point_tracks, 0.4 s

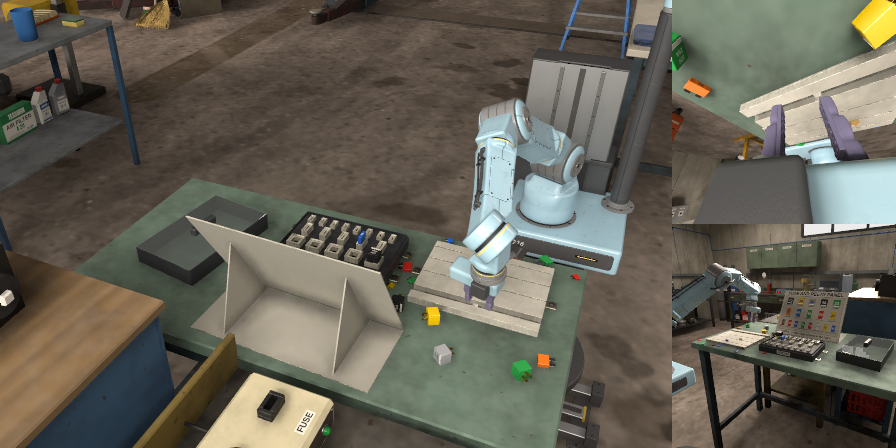R 311 163 1298, 13 72 68, -78 -35 52, 36. Base. Camera 941, -1 -83 -56
0: (487.8, 262.6, 1.216)
1: (498.3, 307.7, 1.283)
2: (473.8, 296.5, 1.312)
base: (0.000, 0.000, 0.000)

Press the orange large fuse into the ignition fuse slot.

0: (502.9, 283.1, 1.187)
1: (519.2, 327.2, 1.250)
2: (498.1, 311.7, 1.288)
